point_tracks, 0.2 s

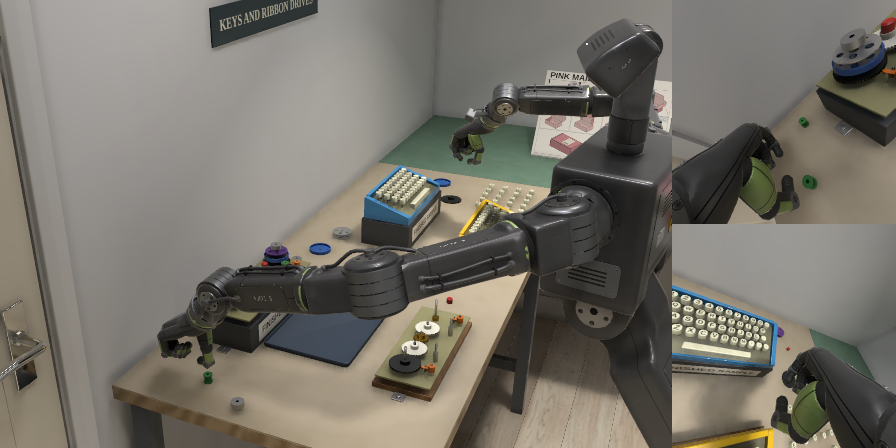R 345 -161 2032, 0 91 42, -59 -33 73, 9, tips 17 30 106, 18 65 108, 6 43 74, -10 40 66, -22 39 59. L -269 259 1426, 1 91 43, 83 23 -51, 17, tips 17 -25 106, 17 -69 108, 7 -44 74, -10 -40 66, -21 -39 60. Base. Camera 1687, 0 -91 -41
0: (467.8, 119.2, 1.982)
1: (468.5, 164.2, 2.021)
2: (460.7, 161.2, 2.043)
3: (0.017, 0.030, 0.106)
4: (0.018, 0.065, 0.108)
5: (0.006, 0.043, 0.074)
6: (-0.010, 0.040, 0.066)
7: (-0.022, 0.039, 0.059)
10: (185.2, 306.5, 1.375)
11: (198.2, 364.8, 1.417)
12: (183.8, 358.4, 1.435)
13: (0.017, -0.025, 0.106)
14: (0.017, -0.069, 0.108)
15: (0.007, -0.044, 0.074)
16: (-0.010, -0.040, 0.066)
17: (-0.021, -0.039, 0.060)
base: (0.000, 0.000, 0.000)

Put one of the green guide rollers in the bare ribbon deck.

0: (468.9, 119.0, 1.981)
1: (469.4, 164.1, 2.021)
2: (461.5, 161.0, 2.042)
6: (-0.010, 0.041, 0.065)
7: (-0.021, 0.039, 0.059)
10: (185.9, 306.0, 1.373)
11: (198.7, 364.4, 1.415)
12: (184.3, 358.0, 1.434)
16: (-0.010, -0.040, 0.065)
base: (0.033, 0.005, -0.065)
